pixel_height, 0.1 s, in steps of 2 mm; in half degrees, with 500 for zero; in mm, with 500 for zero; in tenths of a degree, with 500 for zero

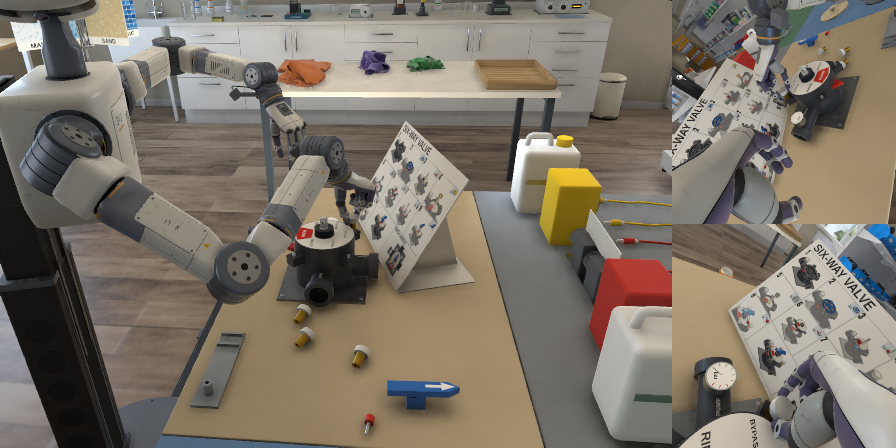R 23 595 1151, -1 100 1, 69 -1 72, 12, tips 10 27 123, 17 64 124, 6 45 63, -10 43 56, -22 42 51. L -143 528 1378, 0 100 0, -72 0 70, 35, tips 15 -22 124, 23 -71 125, 7 -72 125, -10 -40 66, -21 -40 59. Base. Camera 1552, -1 47 88, 100 2 0

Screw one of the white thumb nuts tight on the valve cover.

R351215478499519499488t510530488i504472488m500500500r500500500l500500500 L286155512t500500500i500499501r500500500l500500500 B500500500
